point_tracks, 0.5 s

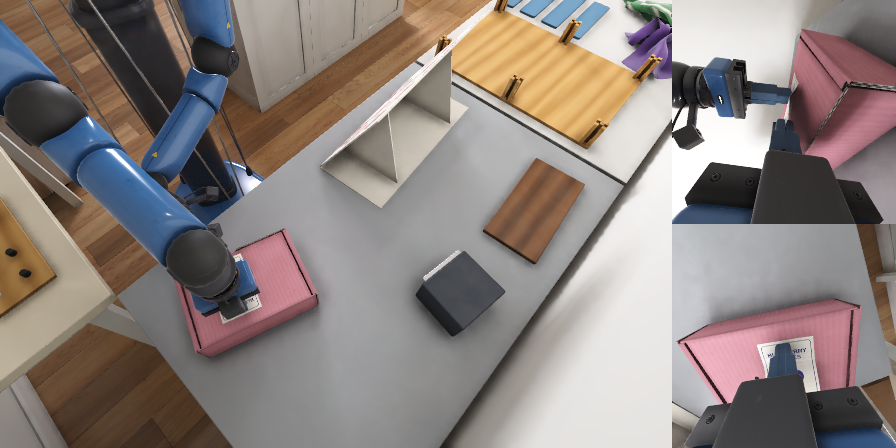R -178 148 668, 1 47 88, -90 39 -19, 0. L -225 75 694, 71 67 -20, -6 34 94, 0. Base. Camera 748, 0 -46 -89
0: (219.9, 282.4, 0.562)
1: (243.9, 300.7, 0.670)
2: (233.6, 305.4, 0.666)
10: (178.9, 220.1, 0.718)
11: (219.3, 263.0, 0.704)
12: (216.8, 260.5, 0.685)
base: (0.000, 0.000, 0.000)

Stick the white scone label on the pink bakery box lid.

0: (221.1, 283.7, 0.569)
1: (244.7, 301.4, 0.677)
2: (234.4, 306.1, 0.673)
10: (176.7, 211.6, 0.720)
11: (216.8, 256.0, 0.711)
12: (212.2, 251.3, 0.679)
